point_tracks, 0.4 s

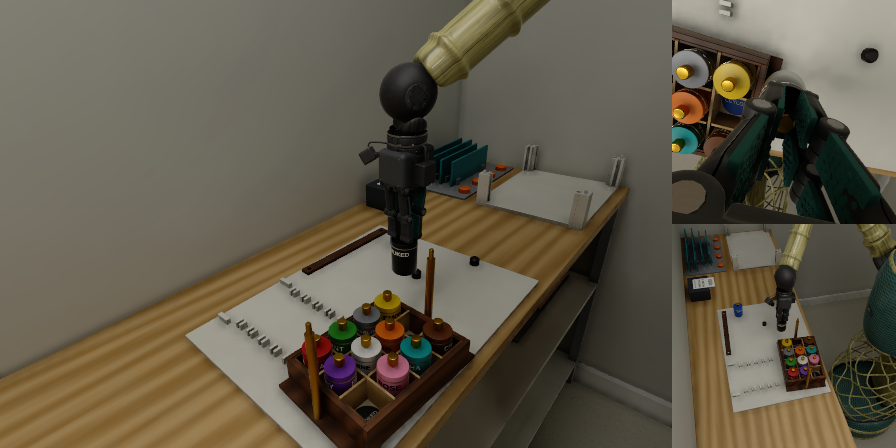R 122 7 716, 5 89 45, 75 -33 57, 11. Base. Camera 1390, -6 -89 -44
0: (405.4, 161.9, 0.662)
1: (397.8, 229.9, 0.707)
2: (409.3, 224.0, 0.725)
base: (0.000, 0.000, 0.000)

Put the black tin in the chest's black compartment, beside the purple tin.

0: (391.3, 174.5, 0.568)
1: (385.9, 250.9, 0.615)
2: (394.8, 246.2, 0.627)
